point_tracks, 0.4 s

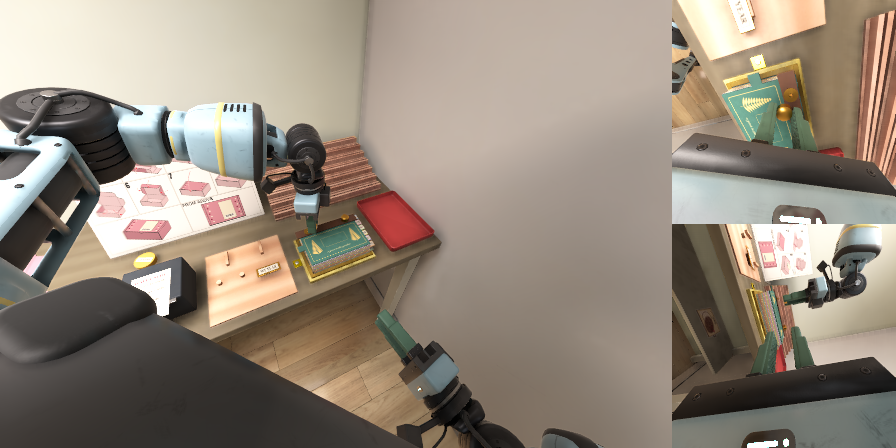R 89 180 414, -56 -60 57, -1 -68 -73, 22. L -59 1 570, 0 68 73, 6 -73 68, 21. Base. Head 22 47. Camera 515, 0 -68 -73
0: (436.5, 386.1, 0.345)
1: (381.5, 324.2, 0.429)
2: (384.8, 316.0, 0.398)
10: (308.0, 185.6, 0.482)
11: (313.0, 217.8, 0.584)
12: (310.8, 229.6, 0.556)
base: (0.000, 0.000, 0.000)
head: (0.382, 0.820)

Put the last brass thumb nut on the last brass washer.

0: (436.3, 386.2, 0.345)
1: (381.4, 324.3, 0.429)
2: (384.6, 316.1, 0.398)
10: (311.4, 184.2, 0.487)
11: (315.3, 219.0, 0.582)
12: (314.4, 224.7, 0.568)
head: (0.380, 0.820)
